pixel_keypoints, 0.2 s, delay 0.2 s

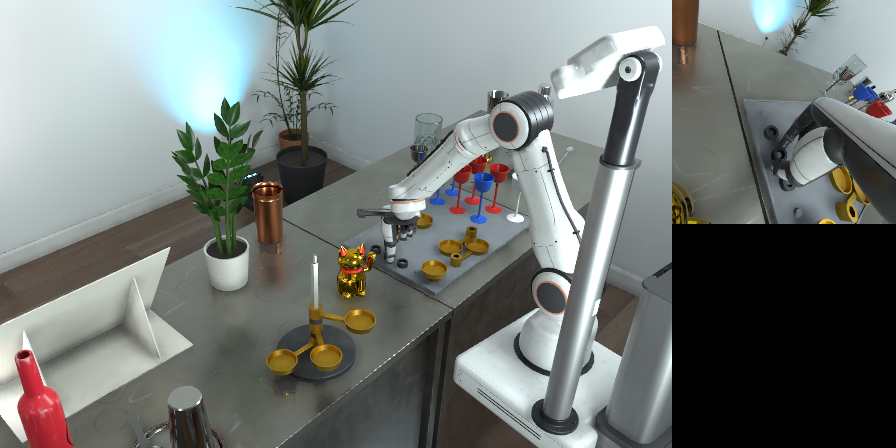R 152 80 1936, 0 85 53, -2 -53 85, 12, tips 21 42 177, 22 89 178, 9 62 102, -14 57 91, -30 55 82. Base. Camera 1115, 0 -85 -53

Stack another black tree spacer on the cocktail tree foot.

R554481496552537499551532494t502521494i503482495m500500493r500501494l501501495 B500500500
